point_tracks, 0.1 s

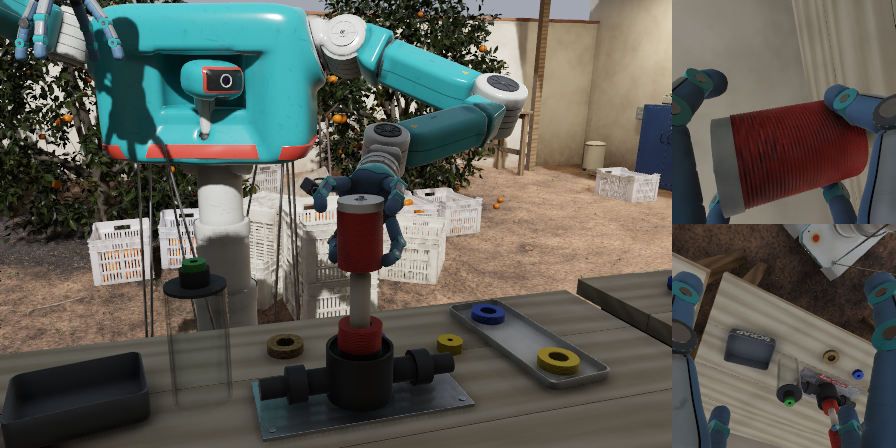R -389 -250 782, 0 96 27, 100 1 -5, 126, tips 0 -73 123, 72 0 123, 0 72 123, -72 0 123. L 27 12 620, -21 56 -80, -62 56 55, 86, tips 0 43 122, 56 0 123, 0 -56 123, -42 0 124. Base. Camera 386, 0 -97 -26
0: (57.1, -37.8, 0.750)
1: (20.3, 52.2, 0.786)
2: (117.5, 51.7, 0.778)
3: (0.000, -0.073, 0.123)
4: (0.072, 0.000, 0.123)
5: (0.000, 0.072, 0.123)
6: (-0.072, 0.000, 0.123)
10: (374.0, 182.3, 0.716)
11: (330.3, 257.7, 0.649)
12: (388.9, 207.5, 0.590)
13: (0.000, 0.043, 0.122)
14: (0.056, 0.000, 0.123)
15: (0.000, -0.056, 0.123)
16: (-0.042, 0.000, 0.124)
base: (0.000, 0.000, 0.000)

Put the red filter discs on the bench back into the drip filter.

0: (57.1, -37.9, 0.751)
1: (20.3, 52.1, 0.786)
2: (117.5, 51.7, 0.779)
10: (373.8, 195.3, 0.720)
11: (334.0, 268.2, 0.649)
12: (384.0, 227.0, 0.599)
13: (0.000, 0.034, 0.121)
16: (-0.027, 0.000, 0.122)
